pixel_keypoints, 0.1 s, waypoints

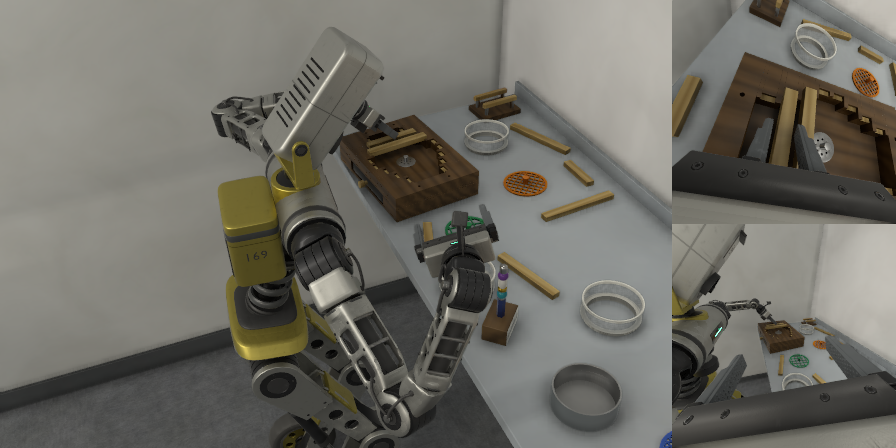R 207 -3 1342, 0 -51 86, 94 -29 -18, 110. L 150 -256 2077, 72 42 55, 39 41 -82, 31. Base. Camera 1174, -8 -79 -61

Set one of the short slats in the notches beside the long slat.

R622550500 L522329500556365502549359498 B500500500
